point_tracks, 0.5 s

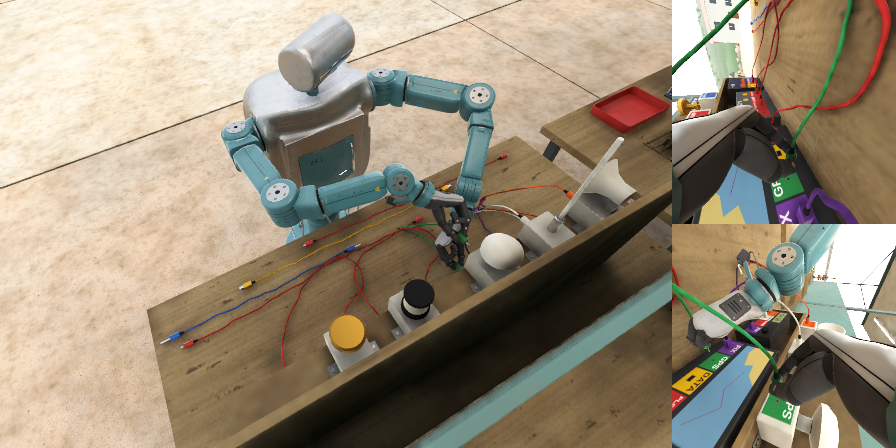R 313 26 878, 42 90 11, 87 -43 23, 4, tips 15 33 124, 16 57 125, 7 45 62. L 357 119 1038, 38 91 18, 89 -41 21, 4, tips 15 -32 124, 16 -58 126, 6 -45 63. Base. Camera 995, -7 -58 -81
0: (441.2, 189.9, 0.865)
1: (455.9, 235.4, 0.875)
2: (463.2, 231.3, 0.881)
3: (0.015, 0.033, 0.124)
4: (0.016, 0.057, 0.125)
5: (0.007, 0.045, 0.062)
10: (442.2, 226.6, 1.016)
11: (458.4, 261.4, 1.041)
12: (451.7, 264.9, 1.035)
13: (0.015, -0.032, 0.124)
14: (0.016, -0.058, 0.126)
15: (0.006, -0.045, 0.063)
base: (0.000, 0.000, 0.000)

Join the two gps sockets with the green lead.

0: (451.1, 197.6, 0.846)
1: (464.8, 244.2, 0.859)
2: (471.4, 240.8, 0.863)
3: (0.017, 0.047, 0.119)
4: (0.019, 0.043, 0.119)
10: (449.5, 234.4, 0.998)
11: (465.1, 269.7, 1.024)
12: (459.6, 272.8, 1.019)
13: (0.016, -0.038, 0.123)
14: (0.017, -0.052, 0.123)
15: (0.006, -0.045, 0.064)
